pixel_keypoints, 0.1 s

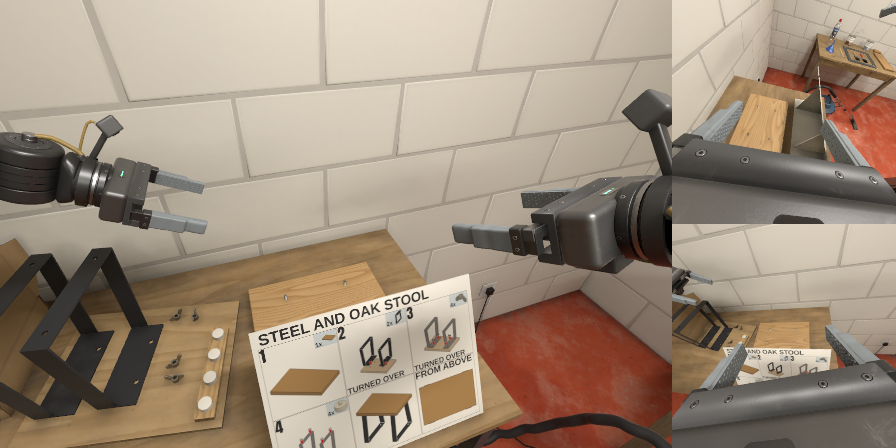R 190 -10 375, -44 -5 90, 85 -33 40, 110. L -225 -31 528, 83 19 52, 34 57 -75, 110. Base. Camera 724, 0 -80 -60

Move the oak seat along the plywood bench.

R794493496623516497697461498 L273442498 B500500567
